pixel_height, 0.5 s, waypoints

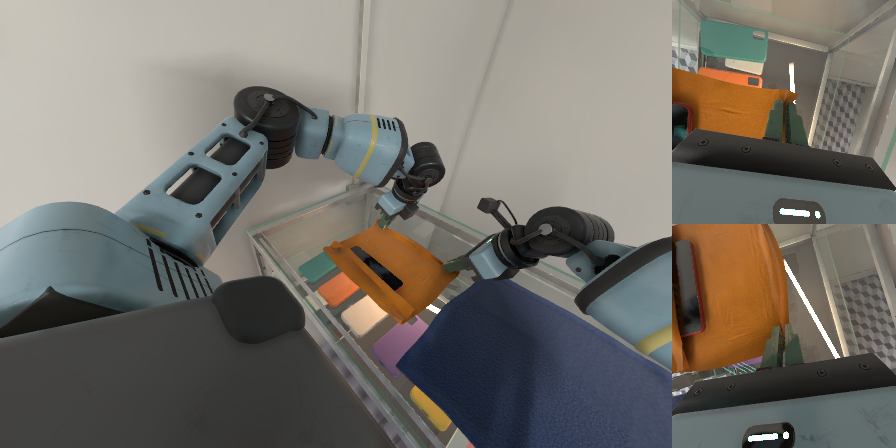R 257 370 344, -33 82 47, 81 -1 59, 5. L 136 371 502, -21 93 30, 80 -1 60, 6. Base. Camera 387, 0 60 80, 100 0 0

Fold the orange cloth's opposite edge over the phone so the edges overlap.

R450266014499500500495 L383224012499500501495 B500500500
